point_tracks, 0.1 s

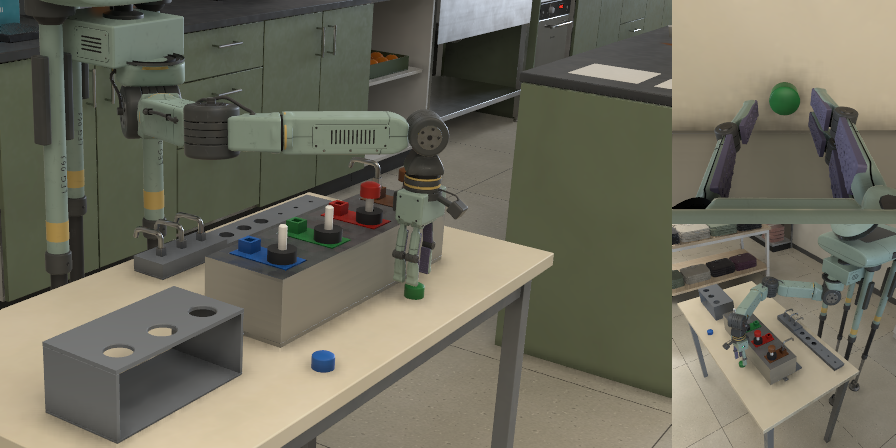R 140 78 1966, -5 95 32, -56 24 -79, 54. Base. Camera 753, 5 -95 -32
0: (419.9, 202.5, 1.927)
1: (425.4, 261.9, 1.995)
2: (404.1, 273.3, 1.937)
base: (0.000, 0.000, 0.000)

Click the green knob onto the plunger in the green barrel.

0: (419.3, 213.4, 1.934)
1: (424.8, 272.2, 2.002)
2: (403.5, 283.9, 1.943)
